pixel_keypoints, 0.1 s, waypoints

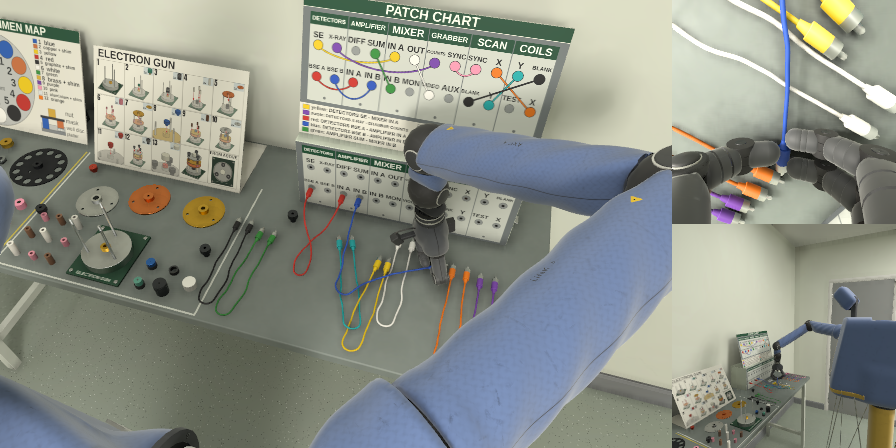R 219 97 1221, 17 62 76, -17 -74 65, 5, tips 0 -15 158, 15 10 160, -15 14 160. Base. Camera 1843, 0 -66 -75

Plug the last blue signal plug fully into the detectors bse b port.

R595505487598560489596551486t500503499i500498498m500496498 B500500500
